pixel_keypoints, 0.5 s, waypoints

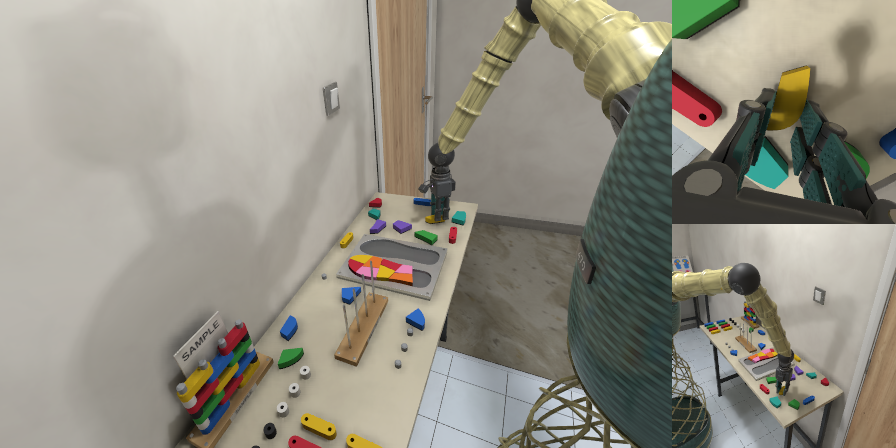R 389 -40 1272, 14 84 53, -6 -52 85, 28. Base. Camera 730, -12 -84 -53

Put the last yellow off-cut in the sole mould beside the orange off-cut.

R601437429601486436599479430 B501500500
